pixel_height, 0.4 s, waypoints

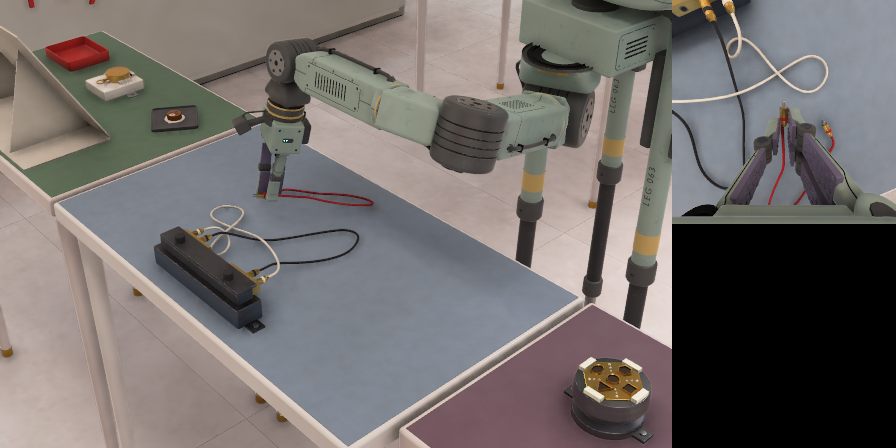R -132 871 1462, -20 98 -1, -29 -5 96, 9. Base. Camera 938, -1 54 84, 100 2 0

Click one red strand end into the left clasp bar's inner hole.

R270227079503460495491 B500500500
